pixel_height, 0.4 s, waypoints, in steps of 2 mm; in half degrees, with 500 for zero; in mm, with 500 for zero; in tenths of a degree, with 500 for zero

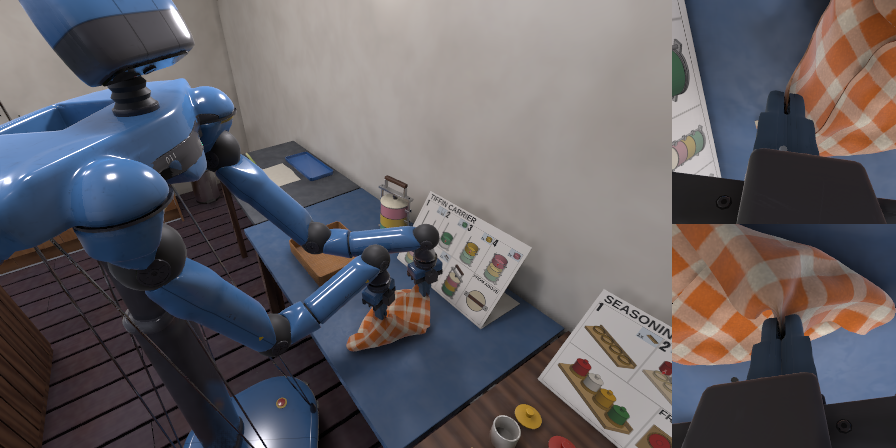R 83 818 702, 7 100 4, -68 8 -73, 4. L 231 820 789, 7 100 4, -93 8 -36, 2. Base. Camera 1749, -4 57 82, 100 6 0

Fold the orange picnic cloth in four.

R383299493499435484502 L423275492507496488498
